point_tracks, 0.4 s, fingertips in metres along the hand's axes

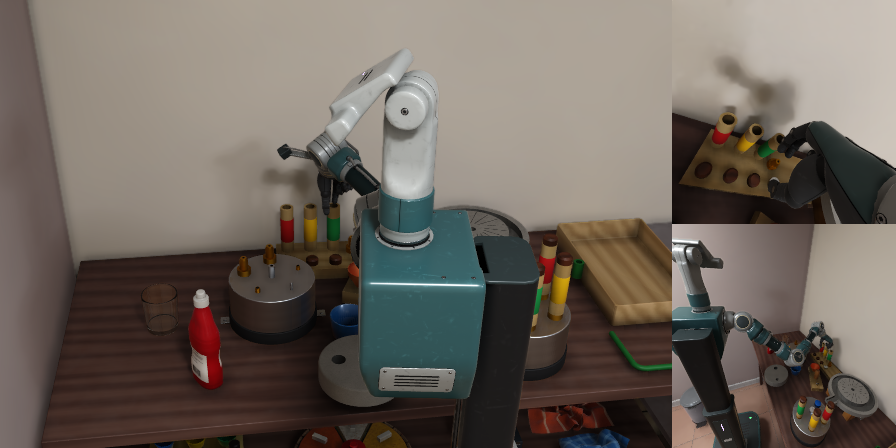R -17 -49 2029, -2 86 51, 18 -50 85, 41, tips 16 19 124, 24 75 125, 7 75 125, -10 40 66, -21 39 59. Base. Camera 2010, 1 -86 -51
0: (328.6, 157.4, 1.968)
1: (325.6, 208.8, 2.003)
2: (330.5, 196.7, 2.055)
3 thumb: (0.016, 0.019, 0.124)
4 index: (0.024, 0.075, 0.125)
5 middle: (0.007, 0.075, 0.125)
6 ring: (-0.010, 0.040, 0.066)
7 little: (-0.021, 0.039, 0.059)
base: (0.000, 0.000, 0.000)

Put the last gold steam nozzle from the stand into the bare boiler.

0: (351.8, 168.2, 2.040)
1: (347.1, 217.4, 2.076)
2: (354.4, 205.8, 2.126)
3 thumb: (0.015, 0.019, 0.124)
5 middle: (0.007, 0.074, 0.125)
6 ring: (-0.010, 0.041, 0.066)
